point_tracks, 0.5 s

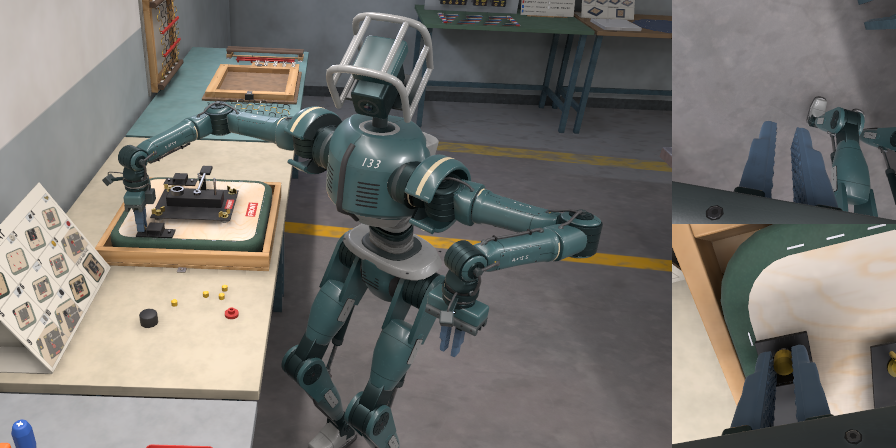R -553 4 1818, -4 87 50, -1 -50 87, 15. L 229 247 1282, -4 86 51, -78 -35 52, 14. Base. Camera 1030, 4 -87 -50
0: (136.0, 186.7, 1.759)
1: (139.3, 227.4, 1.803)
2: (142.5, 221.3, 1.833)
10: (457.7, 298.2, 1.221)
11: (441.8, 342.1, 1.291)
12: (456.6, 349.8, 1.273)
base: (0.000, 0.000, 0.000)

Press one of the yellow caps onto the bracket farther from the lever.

0: (136.5, 191.0, 1.766)
1: (140.4, 230.2, 1.817)
2: (142.2, 226.7, 1.834)
10: (457.5, 298.3, 1.221)
11: (441.6, 342.2, 1.291)
12: (456.5, 349.8, 1.273)
